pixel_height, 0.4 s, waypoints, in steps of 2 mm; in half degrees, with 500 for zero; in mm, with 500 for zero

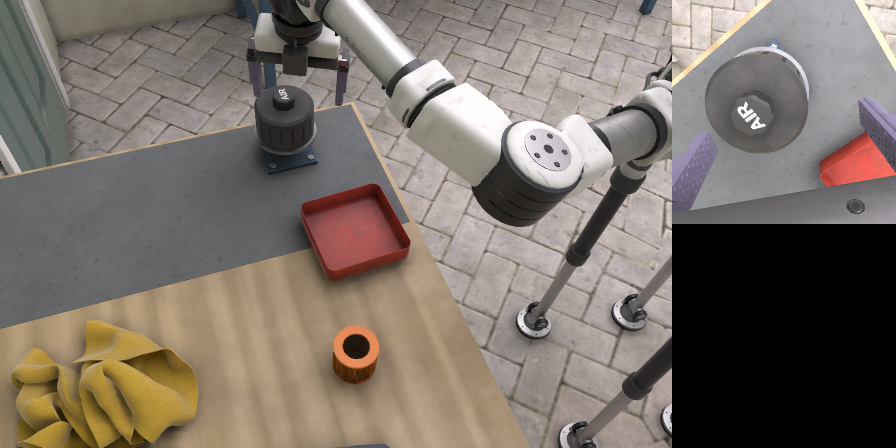R -39 629 709, -2 99 10, 100 3 -9, 110. Camera 1575, 2 80 60, 100 -3 0

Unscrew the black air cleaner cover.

R286089466489506497500
